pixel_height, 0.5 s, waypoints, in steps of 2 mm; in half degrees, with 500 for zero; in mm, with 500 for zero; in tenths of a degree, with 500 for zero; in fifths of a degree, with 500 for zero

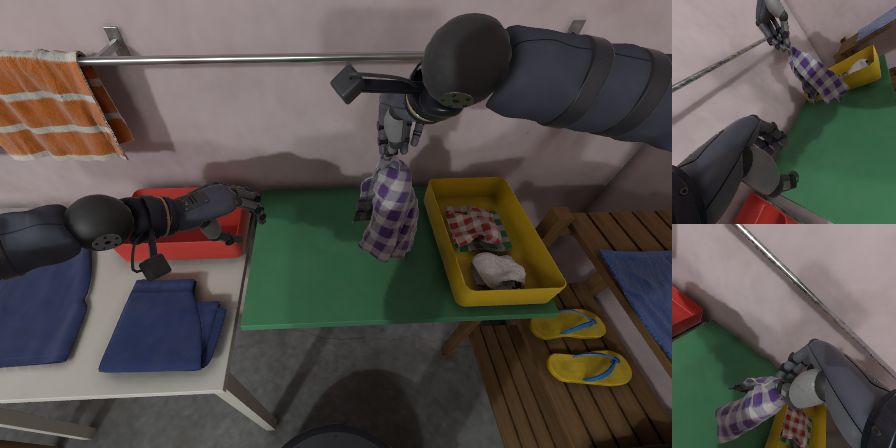R 84 302 401, -2 100 8, -12 -9 99, 0, tips 17 44 121, 20 57 125, 4 57 125, -12 52 122, -27 55 109. L -164 440 358, 31 91 26, -70 41 -59, 39, tips 15 -20 124, 21 -74 125, 4 -74 125, -13 -75 121, -27 -77 109. Base. Head 0 50. Camera 1418, 0 77 64, 100 0 0

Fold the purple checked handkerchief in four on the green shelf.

R385145566506488501500t500511495i500490496m500496498r500500500l500500500 L241227491502495498501t501499500i500500500m500501500r500500500l500500500 B500500500 E501500
